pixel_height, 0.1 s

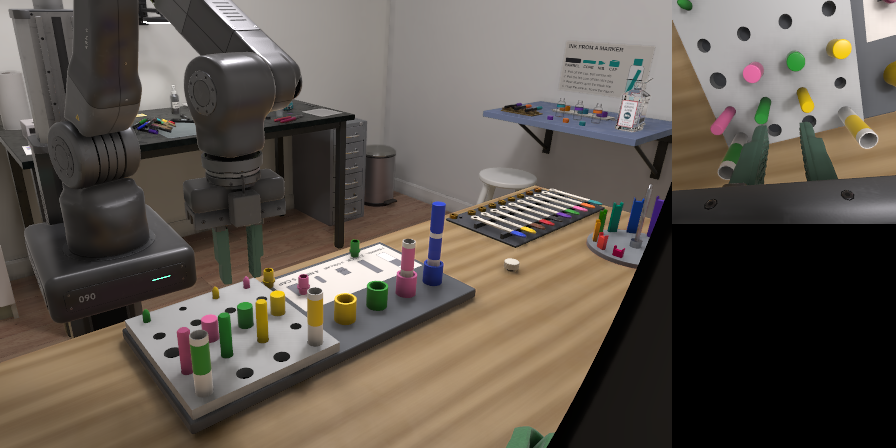R -117 312 592, 1 100 0, 88 -1 48, 27. Camera 464, 0 39 92, 100 -1 0

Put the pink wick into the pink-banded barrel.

R202288142500491501500
